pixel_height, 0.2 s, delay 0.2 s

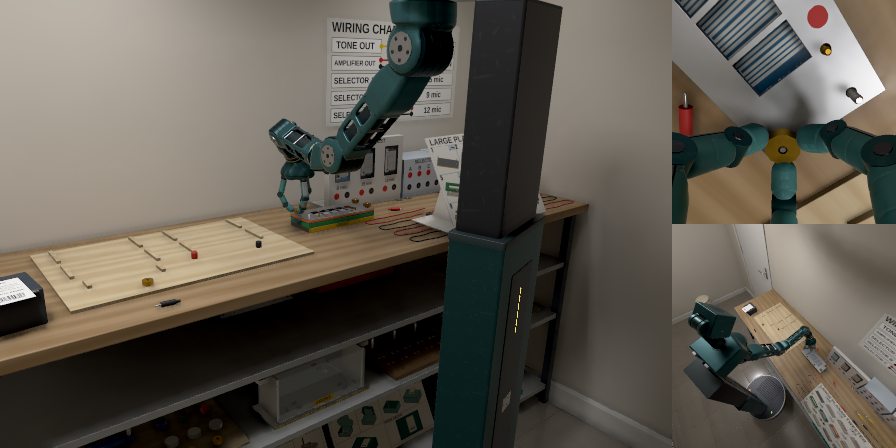R -108 444 1608, 0 100 -1, -51 -1 -86, 22, tips 0 -21 150, 17 10 151, -15 9 151. Base. Camera 503, 1 29 96, 100 -2 0

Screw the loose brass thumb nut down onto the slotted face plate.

R297207058500404500478t500524487i469483478m530483478 B500500500
